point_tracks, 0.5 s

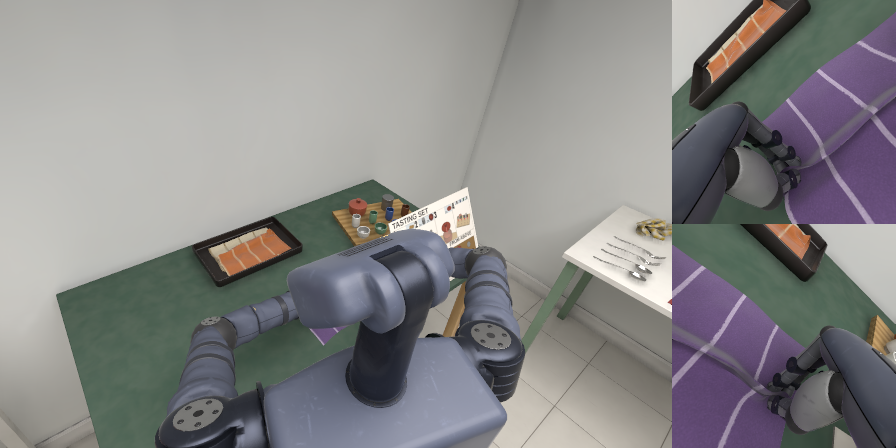R 47 213 1309, -10 77 63, -64 -53 55, 0, tips 15 31 124, 23 43 123, 6 43 123, -10 41 56, -22 42 51. L -99 278 1202, -9 78 61, 57 54 -61, 0, tips 16 -32 123, 23 -45 124, 6 -45 124, -9 -40 60, -21 -40 54. Base. Camera 1760, 7 -80 -59
0: (353.1, 259.7, 1.233)
1: (350.4, 286.1, 1.303)
2: (346.6, 282.5, 1.314)
3: (0.015, 0.031, 0.124)
4: (0.023, 0.043, 0.123)
5: (0.006, 0.043, 0.123)
6: (-0.010, 0.041, 0.056)
7: (-0.022, 0.042, 0.051)
10: (305.3, 284.3, 1.128)
11: (305.5, 312.2, 1.196)
12: (302.2, 307.9, 1.208)
13: (0.016, -0.032, 0.123)
14: (0.023, -0.045, 0.124)
15: (0.006, -0.045, 0.124)
16: (-0.009, -0.040, 0.060)
17: (-0.021, -0.040, 0.054)
base: (0.000, 0.000, 0.000)

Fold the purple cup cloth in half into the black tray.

0: (353.1, 259.5, 1.233)
1: (350.4, 285.9, 1.303)
2: (346.6, 282.3, 1.314)
3: (0.020, 0.069, 0.106)
4: (0.016, 0.029, 0.115)
5: (0.003, 0.030, 0.114)
6: (-0.010, 0.043, 0.056)
7: (-0.021, 0.041, 0.052)
10: (305.3, 283.4, 1.127)
11: (305.6, 311.5, 1.194)
12: (302.3, 307.2, 1.206)
13: (0.020, -0.066, 0.107)
14: (0.017, -0.029, 0.115)
15: (0.004, -0.029, 0.113)
16: (-0.010, -0.041, 0.057)
17: (-0.021, -0.041, 0.052)
